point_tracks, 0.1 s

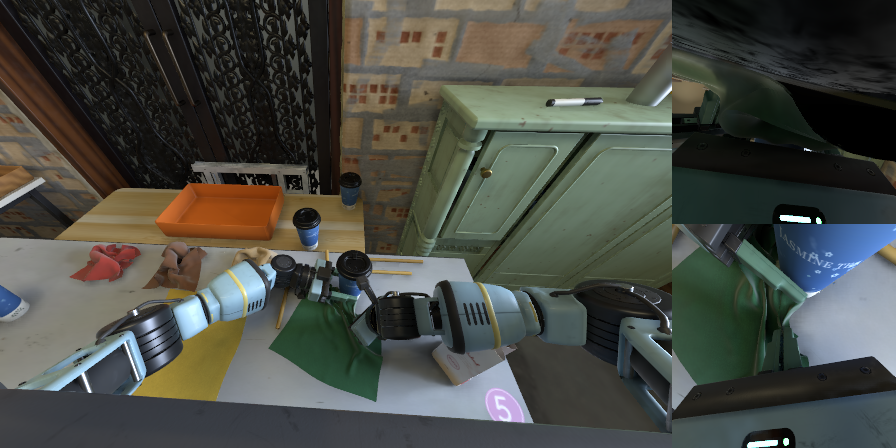R 62 257 598, -26 40 88, 74 -50 45, 3. L 49 185 650, 96 26 12, 10 -69 72, 60. Base. Head 3 45. Camera 629, 0 -71 -71
0: (377.4, 317.8, 0.493)
1: (355.1, 322.1, 0.593)
2: (361.0, 316.2, 0.603)
10: (311.6, 277.3, 0.635)
11: (352.3, 274.9, 0.678)
12: (351.2, 299.6, 0.621)
base: (0.000, 0.000, 0.000)
head: (0.054, 0.786)

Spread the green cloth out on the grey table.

0: (375.3, 324.5, 0.484)
1: (352.9, 329.9, 0.582)
2: (358.1, 324.3, 0.592)
10: (311.5, 275.1, 0.641)
11: (351.5, 272.5, 0.685)
12: (351.2, 294.9, 0.633)
